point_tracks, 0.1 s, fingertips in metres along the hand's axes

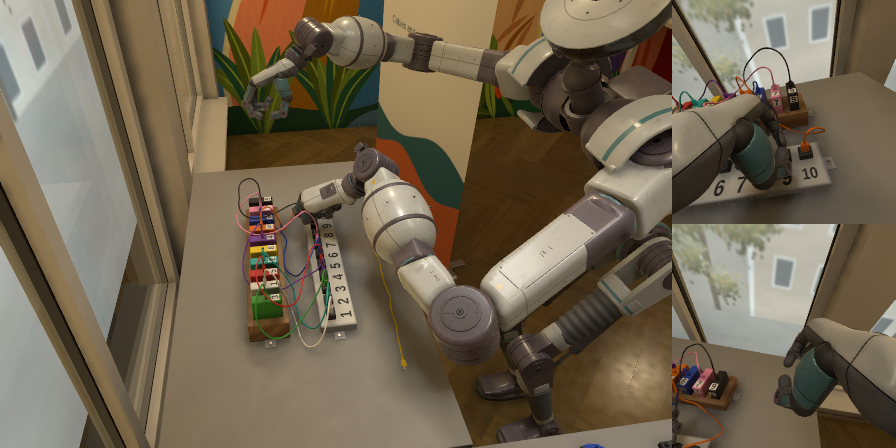R -190 -285 1405, -6 96 27, -100 -6 -3, 6, tips 24 39 133, 26 77 136, 9 54 92. L -60 -13 1368, -17 52 84, 95 -14 28, 0, tips 24 -46 133, 28 -68 135, 9 -56 79. Base. Camera 880, 0 -79 -61
0: (266.6, 73.1, 1.373)
1: (270.2, 119.1, 1.405)
2: (260.6, 118.5, 1.405)
3 thumb: (0.024, 0.039, 0.133)
4 index: (0.026, 0.077, 0.136)
5 middle: (0.009, 0.054, 0.092)
10: (319.1, 192.4, 1.268)
11: (316.2, 217.7, 1.371)
12: (308.9, 218.8, 1.365)
13 thumb: (0.024, -0.046, 0.133)
14 index: (0.028, -0.068, 0.135)
15 middle: (0.009, -0.056, 0.079)
base: (0.000, 0.000, 0.000)

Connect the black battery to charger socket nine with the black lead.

0: (266.1, 73.4, 1.374)
1: (269.8, 119.4, 1.406)
2: (260.1, 118.8, 1.405)
3 thumb: (0.024, 0.038, 0.133)
10: (318.7, 192.1, 1.268)
11: (316.1, 217.6, 1.371)
12: (308.7, 218.7, 1.365)
13 thumb: (0.024, -0.045, 0.133)
14 index: (0.027, -0.068, 0.135)
